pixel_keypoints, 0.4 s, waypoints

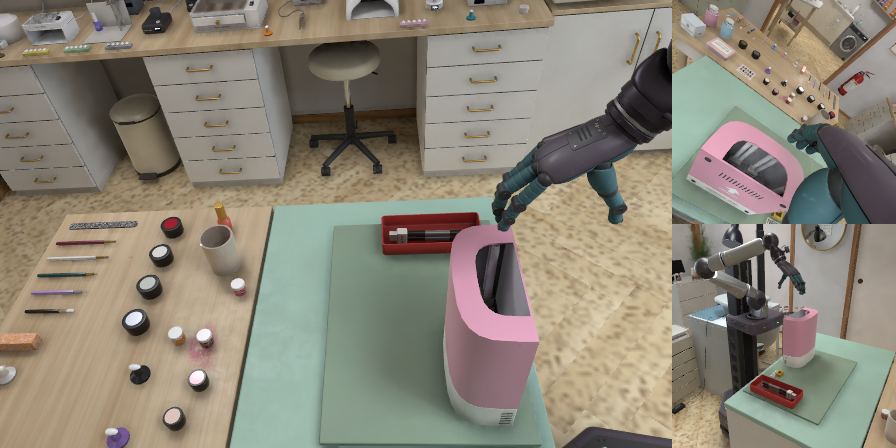R 277 -5 647, 13 72 69, -99 4 14, 96, tips 15 -20 119, 21 113 120, 4 114 121, -13 115 118, -28 110 98. Camera 1644, -10 -71 -70

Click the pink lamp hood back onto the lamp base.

done
